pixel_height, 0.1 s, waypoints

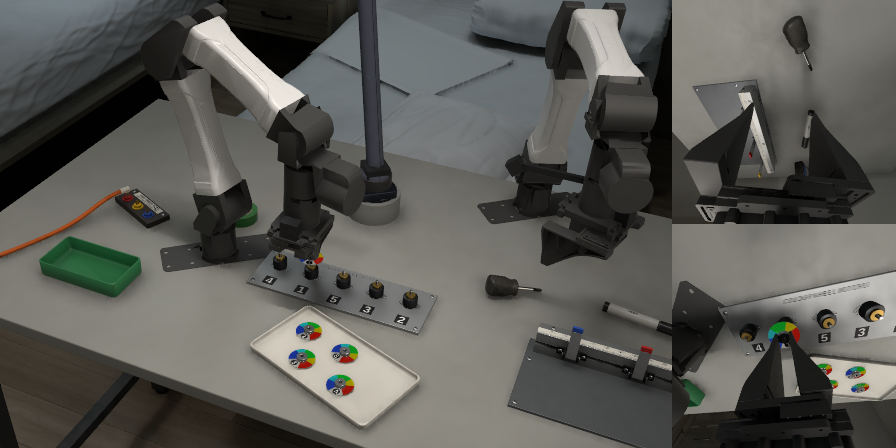R -17 806 1072, -2 100 0, 92 2 -40, 15. L 355 722 986, -1 100 -1, 66 2 75, 75. Camera 861, 2 57 82, 100 -3 0

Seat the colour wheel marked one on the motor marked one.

R311251054498499500490 L557246139500500500500
